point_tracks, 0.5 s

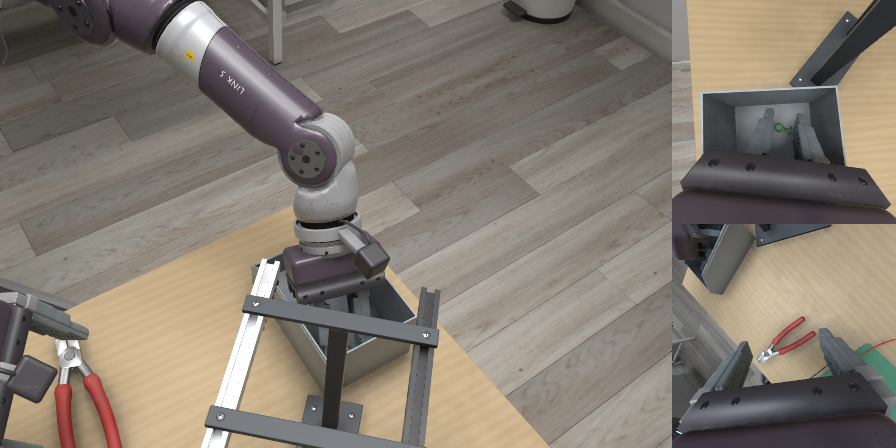R -239 142 583, 27 40 87, -5 91 -40, 94. L 10 136 752, 13 94 33, -95 21 -23, 29. Camera 1481, 5 -65 -76
0: (-56.0, 359.0, 0.478)
1: (67.3, 325.5, 0.606)
2: (38.2, 461.9, 0.560)
10: (329.9, 245.6, 0.713)
11: (322.7, 353.0, 0.747)
12: (365.4, 341.5, 0.758)

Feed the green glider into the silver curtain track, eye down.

0: (-56.1, 359.1, 0.478)
1: (67.2, 325.6, 0.606)
2: (38.1, 462.0, 0.560)
10: (329.1, 245.7, 0.714)
11: (325.6, 352.1, 0.748)
12: (361.4, 342.5, 0.757)
